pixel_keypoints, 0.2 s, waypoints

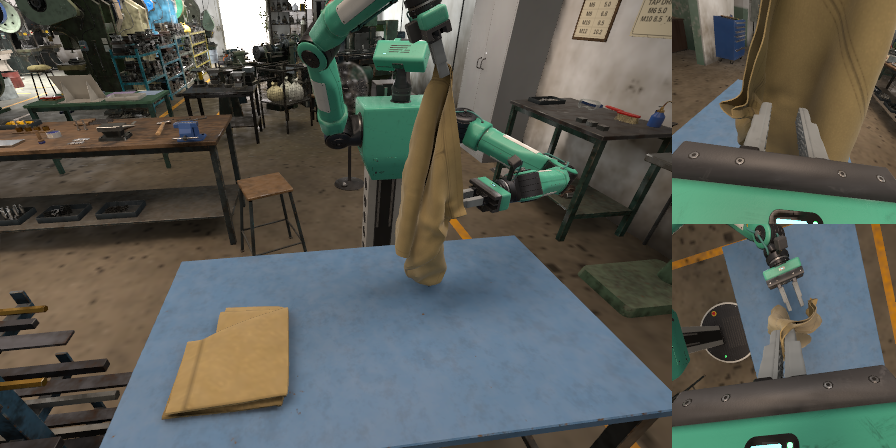R 228 -329 709, 43 76 50, 3 54 -84, 4. L 306 -60 855, -97 20 -15, -23 -52 82, 28. Base. Camera 1564, -1 -84 -54

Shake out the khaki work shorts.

R588179500602268503606271496 L658451500612458500622471500 B500500500
